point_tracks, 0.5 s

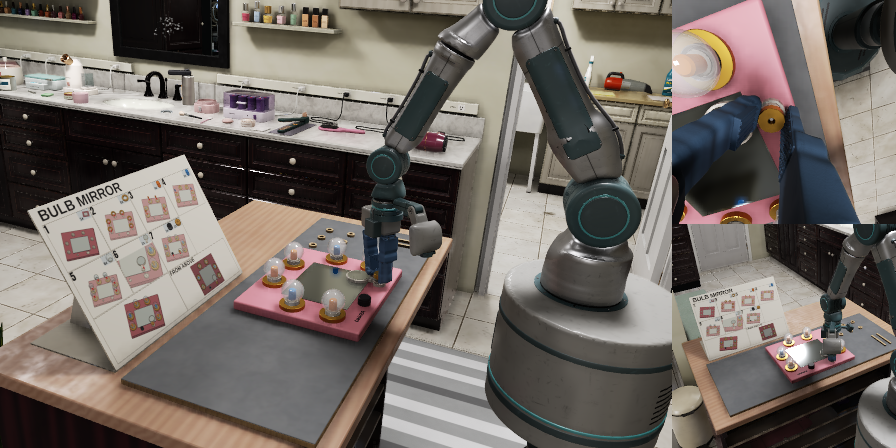R 103 113 1229, -2 95 31, 55 27 -79, 25. Base. Camera 609, 6 -93 -37
0: (385.0, 222.6, 1.192)
1: (376.2, 271.9, 1.247)
2: (389.1, 278.9, 1.212)
base: (0.000, 0.000, 0.000)

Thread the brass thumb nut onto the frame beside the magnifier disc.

0: (383.2, 222.7, 1.192)
1: (379.6, 273.0, 1.243)
2: (372.1, 277.7, 1.214)
